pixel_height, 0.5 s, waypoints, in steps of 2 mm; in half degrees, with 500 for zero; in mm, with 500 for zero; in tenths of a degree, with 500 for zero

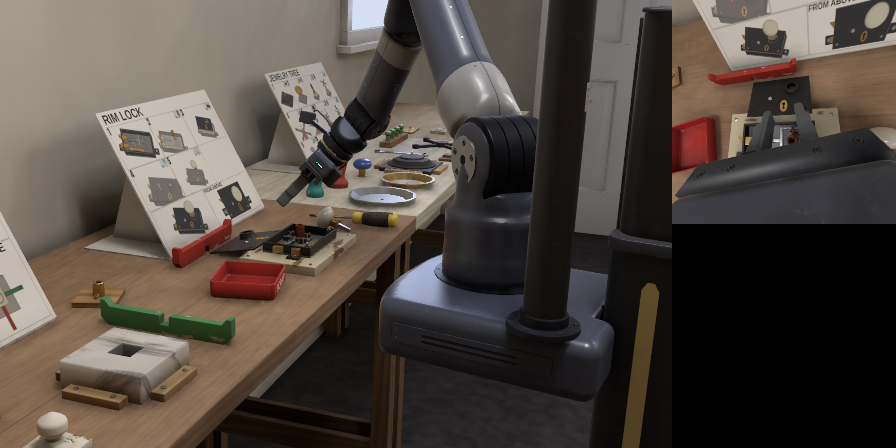R -88 404 1615, -68 73 8, 14 2 99, 32. Base. Camera 1266, 1 27 96, 100 -2 0

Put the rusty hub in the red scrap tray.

R317205425506523511500 B500500500
